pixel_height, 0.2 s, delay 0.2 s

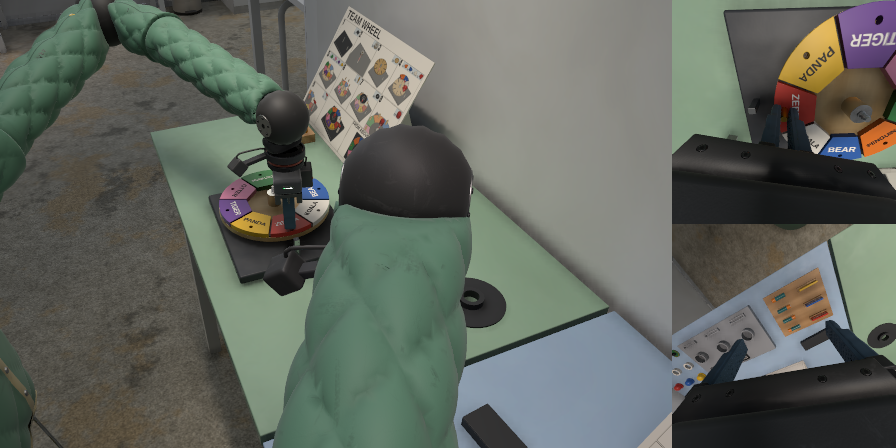R 44 419 315, 0 100 0, -15 0 99, 110. L -92 636 863, 0 100 0, -12 0 99, 11. Base. Camera 706, 0 60 80, 100 1 0

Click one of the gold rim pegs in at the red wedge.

R389390287 L288218070500500500517 B500500500
